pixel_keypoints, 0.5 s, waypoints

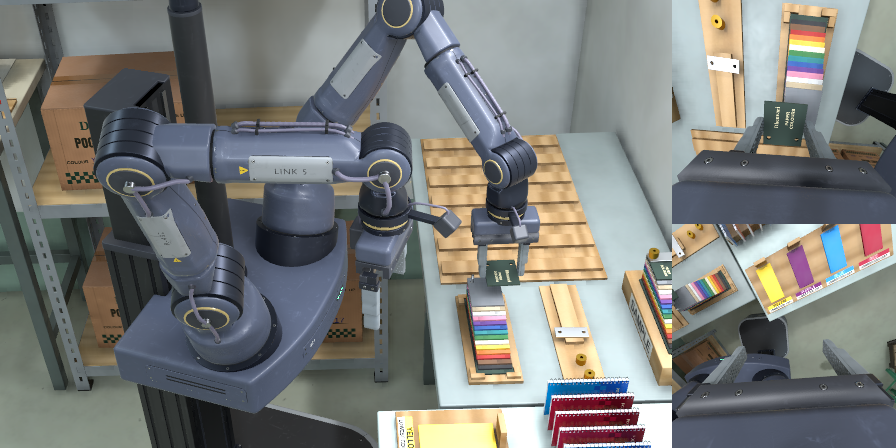R 68 94 1286, 4 79 61, -34 58 -74, 110. L 295 79 1651, 5 80 60, -100 4 2, 57. Base. Camera 1170, -4 -79 -61

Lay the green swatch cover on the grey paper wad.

R548497500 L652495501630577501668574501 B500500500
